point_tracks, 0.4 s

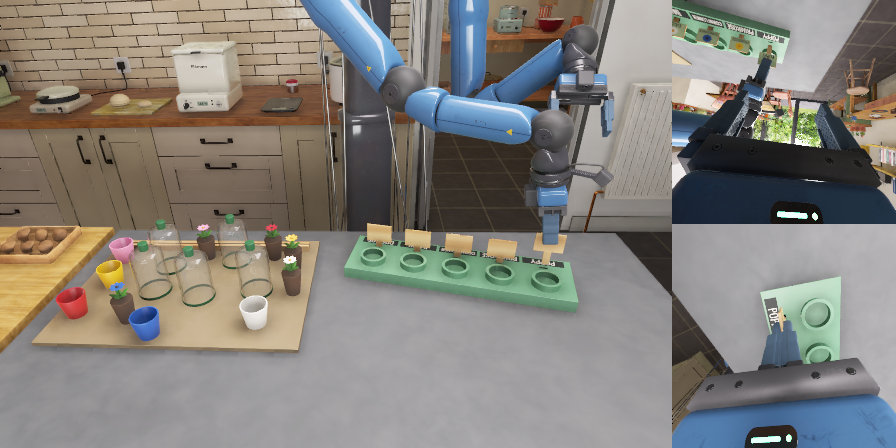R 434 27 916, 20 87 44, -30 48 -82, 2. L 525 -206 974, -15 95 -29, 97 9 -23, 94. Base. Camera 1487, -4 -87 -50
0: (549.4, 182.0, 0.863)
1: (548.5, 233.4, 0.925)
2: (549.6, 238.9, 0.907)
10: (578.8, 79.7, 1.008)
11: (608.3, 128.3, 0.961)
12: (550.4, 126.4, 0.987)
base: (0.000, 0.000, 0.000)

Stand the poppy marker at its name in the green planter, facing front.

0: (548.7, 187.3, 0.866)
1: (547.6, 238.0, 0.929)
2: (548.5, 243.2, 0.912)
10: (578.7, 79.7, 1.008)
11: (608.2, 128.3, 0.961)
12: (550.3, 126.3, 0.987)
